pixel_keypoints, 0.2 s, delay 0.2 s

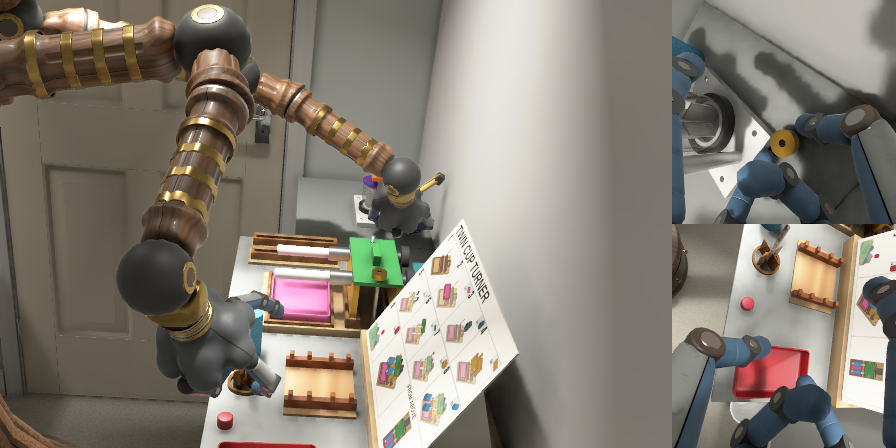R -135 208 1047, 20 54 82, 87 28 -40, 45, tips 0 -32 179, 109 0 179, 0 32 179, 26 0 113. L 157 8 1882, 6 38 92, 98 16 -13, 39, tips 0 30 179, 110 0 179, -1 -29 179, 26 0 114. Base. Camera 826, 9 -90 -43

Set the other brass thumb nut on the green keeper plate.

R372672500381712501422740499t500500500i500500500m500500500r500500500 L563473500576505500550499501t500496500i500500500m505498502r500500500 B500500500
